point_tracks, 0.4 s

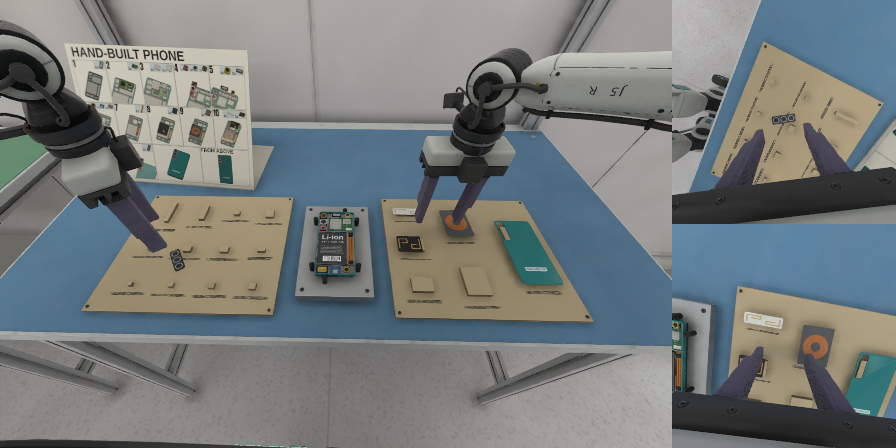R 207 -18 545, -1 65 76, 100 0 2, 66. L -314 9 461, 0 65 76, -54 -64 55, 63. Base. Head 2 50. Camera 454, 0 -65 -76
0: (459.0, 165.9, 0.454)
1: (416.2, 214.2, 0.544)
2: (458.7, 214.1, 0.546)
10: (105.6, 172.5, 0.370)
11: (147.3, 212.9, 0.484)
12: (155.5, 244.7, 0.439)
base: (0.000, 0.000, 0.000)
head: (0.035, 0.865)

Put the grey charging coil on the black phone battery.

0: (483.5, 164.8, 0.471)
1: (438.6, 212.0, 0.562)
2: (479.7, 211.4, 0.563)
10: (105.6, 172.5, 0.370)
11: (147.2, 212.9, 0.484)
12: (155.4, 244.7, 0.439)
